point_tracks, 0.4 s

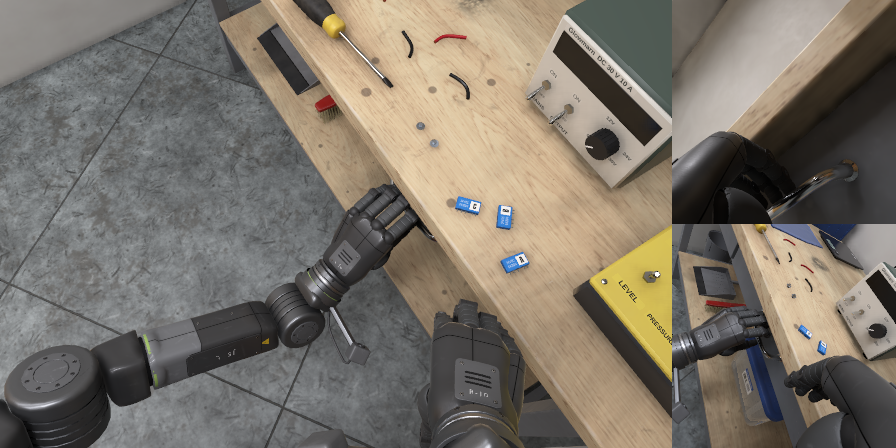R 100 150 511, 3 37 93, 24 -90 36, 96, tips 15 -12 123, 21 106 124, 4 106 125, -13 107 122, -28 104 102. L 111 -13 742, 73 -50 46, -16 52 84, 25, tips 15 -27 124, 21 -67 126, 4 -67 125, -12 -68 122, -28 -69 109. Camera 1482, -3 -37 -93
0: (461.6, 360.7, 0.400)
1: (427.2, 439.1, 0.490)
2: (447.1, 318.8, 0.531)
3: (0.015, -0.012, 0.123)
4: (0.021, 0.106, 0.124)
5: (0.004, 0.106, 0.125)
6: (-0.013, 0.107, 0.122)
7: (-0.028, 0.104, 0.102)
10: (352.7, 259.6, 0.687)
11: (409.1, 222.4, 0.761)
12: (418.4, 205.4, 0.723)
13: (0.015, -0.027, 0.124)
14: (0.021, -0.067, 0.126)
15: (0.004, -0.067, 0.125)
16: (-0.012, -0.068, 0.122)
17: (-0.028, -0.069, 0.109)

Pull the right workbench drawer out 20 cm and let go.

0: (461.0, 360.7, 0.399)
1: (426.8, 439.1, 0.490)
2: (446.7, 318.8, 0.531)
10: (355.1, 258.9, 0.687)
11: (412.6, 219.2, 0.754)
12: (419.1, 207.5, 0.728)
13: (0.015, -0.033, 0.124)
14: (0.021, -0.057, 0.126)
15: (0.004, -0.059, 0.125)
16: (-0.012, -0.060, 0.122)
17: (-0.028, -0.061, 0.109)
